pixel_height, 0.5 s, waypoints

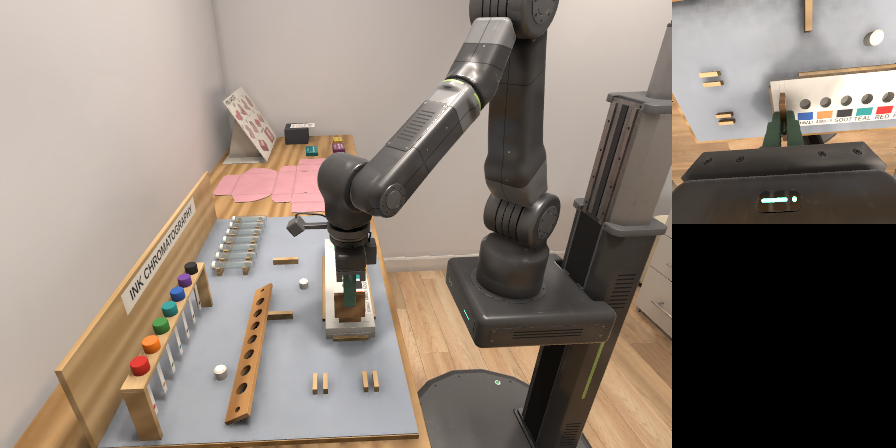R 11 447 584, 0 100 0, -3 0 100, 7. Base. Camera 539, -1 46 89, 100 3 0

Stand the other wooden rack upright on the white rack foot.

R349300082500500500513 B500500500
